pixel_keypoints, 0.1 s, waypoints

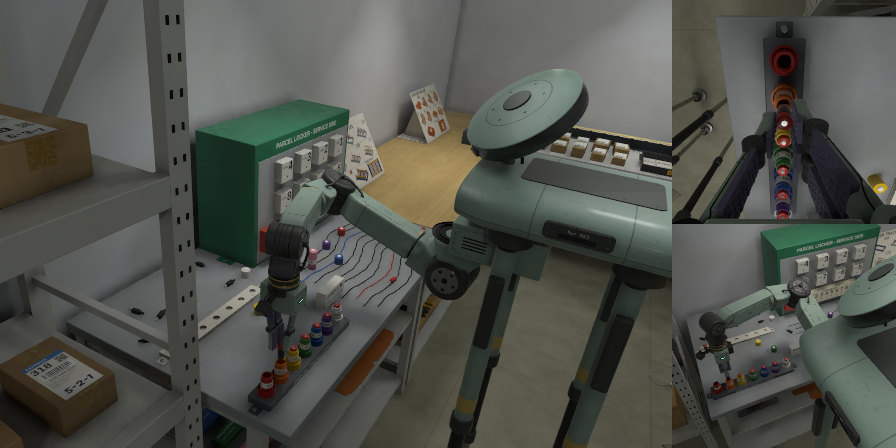R -118 253 1140, -8 90 43, -88 -27 40, 14. Base. Camera 857, 8 -90 -43

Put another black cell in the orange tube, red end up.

R447609505450682505440675503 B500500500
